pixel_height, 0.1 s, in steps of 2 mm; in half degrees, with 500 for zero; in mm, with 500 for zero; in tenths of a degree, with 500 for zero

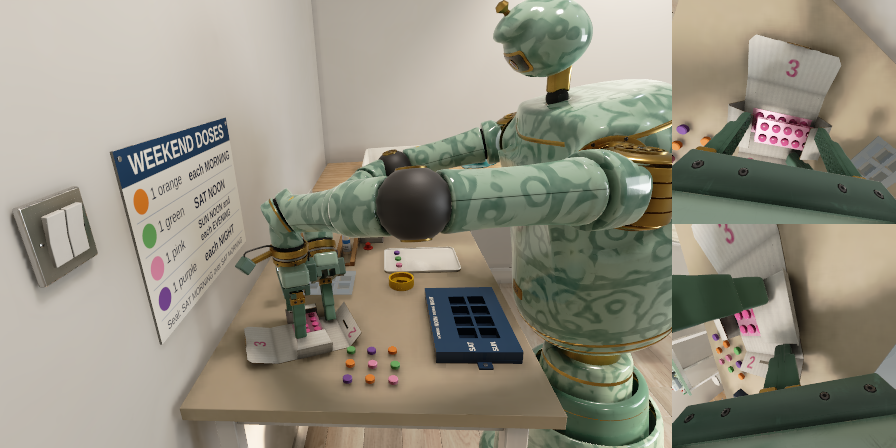R -49 467 755, 9 83 -55, -22 55 80, 0. L -112 434 700, -3 100 1, -26 -1 97, 90. Base. Camera 1283, -3 34 94, 100 8 0

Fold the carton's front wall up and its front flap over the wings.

R329315406500500500500 L295318423499500500490 B500500500
